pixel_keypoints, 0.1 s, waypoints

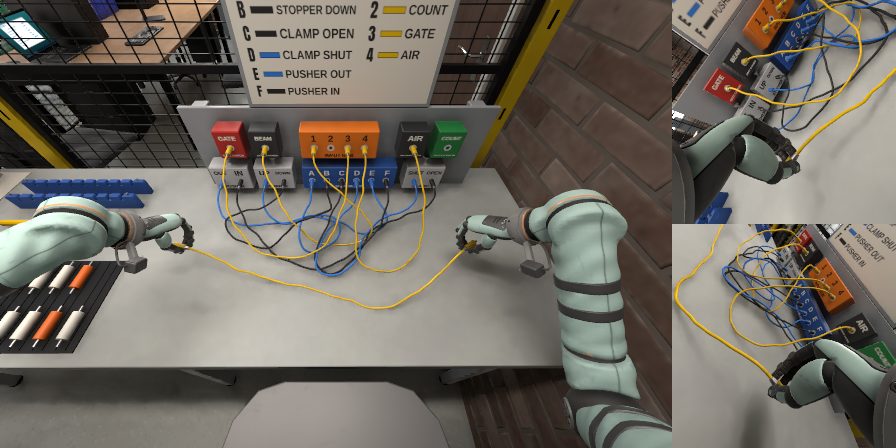R 286 49 542, 4 59 81, -65 -60 47, 6, tips 13 29 104, 20 47 105, 5 48 105. L -332 47 543, -5 61 79, -37 73 -58, 6, tips 13 -29 104, 20 -47 105, 6 -48 106. Base. Head 0 45. Camera 552, 0 -62 -78

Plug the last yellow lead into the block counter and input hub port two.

R655480494634537498625529493t502519492i498491497m499491496 L318478498343537501350527494t502481493i498507497m498509495 B517465500 E498497
